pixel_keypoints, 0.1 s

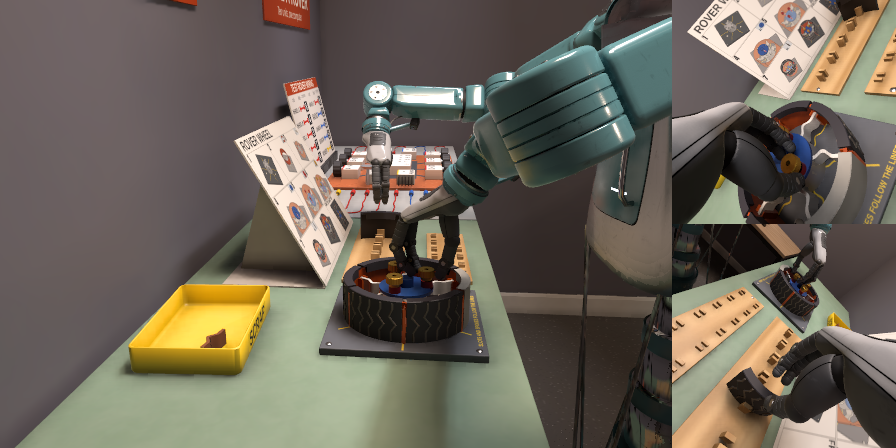R 99 -62 1277, 2 96 27, -14 27 -95, 24, tips 15 27 125, 24 66 125, 7 66 125. L 136 66 879, 2 96 27, 84 13 -53, 27, tips 15 -26 124, 24 -68 126, 6 -69 125. Base. Camera 387, -2 -96 -27

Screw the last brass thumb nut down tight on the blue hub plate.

R544374500545454497544460502t500500500i500500500m500500500 L590448500603565513574565488t500500500i500500500m500500500 B500500500
